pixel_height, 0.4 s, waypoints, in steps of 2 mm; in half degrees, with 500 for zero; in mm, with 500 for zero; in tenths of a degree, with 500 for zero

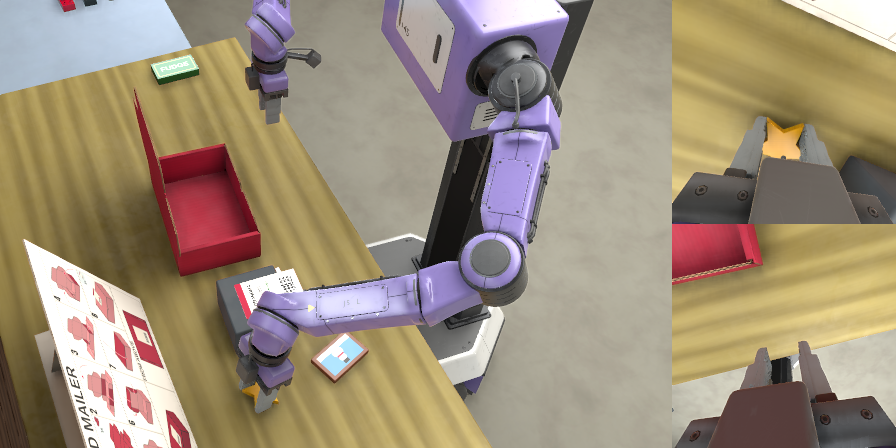R -59 1136 1201, 0 100 0, -35 0 94, 34. L -52 1248 618, -17 98 -12, -59 0 81, 41. Base. Camera 2044, 5 78 62, 100 -7 0

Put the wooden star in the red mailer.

R242093447497497505513 L252364435500501500498 B500500500
